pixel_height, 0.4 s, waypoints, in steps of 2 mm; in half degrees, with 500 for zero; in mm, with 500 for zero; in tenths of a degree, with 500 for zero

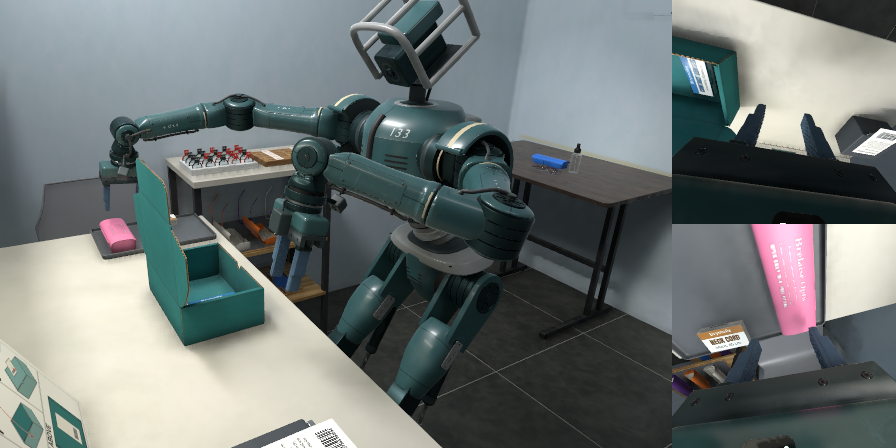R -557 491 1338, -18 98 11, -84 -9 -53, 67. L -72 412 795, -22 97 -13, 52 0 -85, 51. Base. Camera 1374, 1 37 93, 100 -3 0

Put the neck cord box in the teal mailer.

R159210424501513488531 L284275481 B500500500
